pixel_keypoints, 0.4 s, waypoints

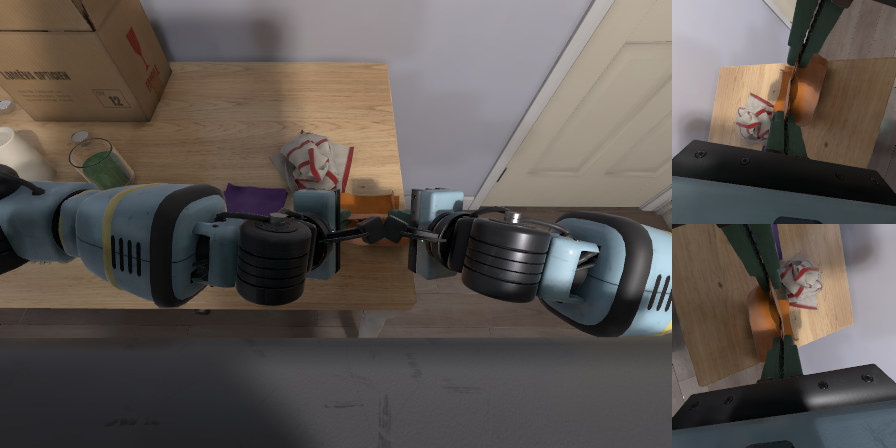R 96 -9 518, -34 -20 92, 0 -98 -22, 3. L 10 -9 518, 35 -21 91, 0 97 22, 3. Base. Head 0 58. Camera 1337, 0 -53 -85

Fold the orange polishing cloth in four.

R613430454561450465562432473 L472431453505449465505432472 B500500500
